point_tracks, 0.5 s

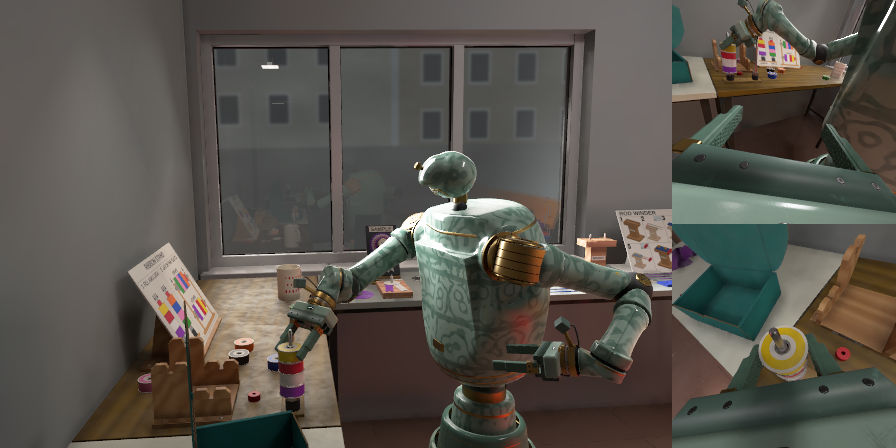R -104 292 1182, -50 70 -51, -76 -8 64, 59. L 388 304 1176, -84 9 54, 53 -9 84, 110. Base. Camera 1419, -2 -99 -14
0: (316.6, 308.7, 1.243)
1: (302.1, 353.8, 1.156)
2: (277.9, 345.8, 1.207)
10: (560.9, 358.5, 1.112)
11: (511.4, 347.4, 1.231)
12: (497.1, 365.1, 1.121)
base: (0.000, 0.000, 0.000)

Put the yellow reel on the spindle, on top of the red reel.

0: (316.4, 309.1, 1.243)
1: (305.1, 355.4, 1.151)
2: (274.8, 345.3, 1.214)
10: (560.7, 358.4, 1.112)
11: (511.2, 347.3, 1.231)
12: (497.0, 365.0, 1.121)
